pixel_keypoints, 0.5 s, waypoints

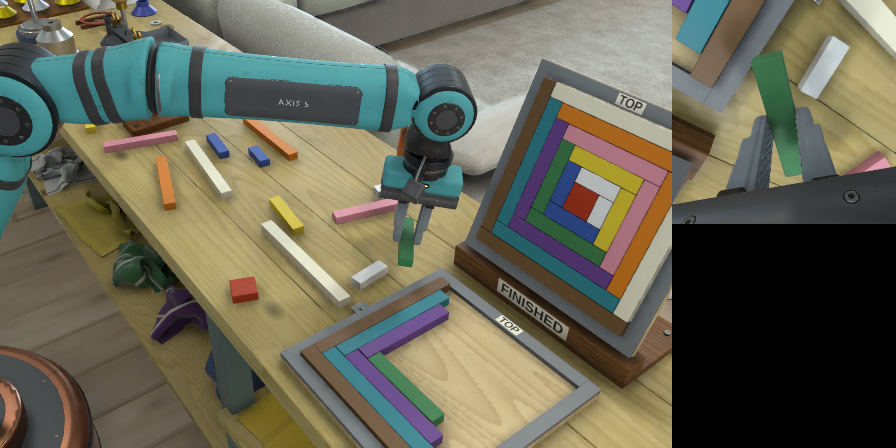R 110 15 1046, -13 78 61, -99 -16 -1, 20. Base. Camera 719, -1 -80 -60

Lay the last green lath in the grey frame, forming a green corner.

R602513379584609396572597403 B500500500
